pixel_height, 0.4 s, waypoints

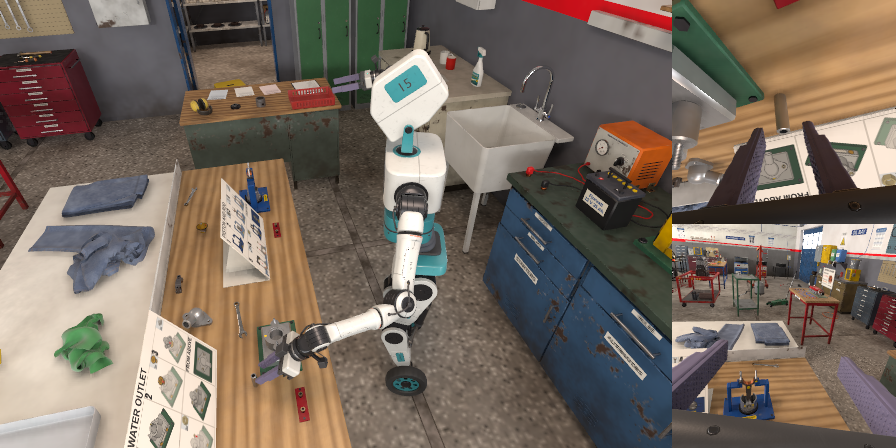R -17 671 1862, -98 19 3, 5 6 100, 128. L -259 1157 710, -71 70 2, -3 0 -100, 44. Base. Camera 1235, -1 62 78, 100 2 0

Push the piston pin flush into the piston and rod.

L254376046499500499500 B500500500
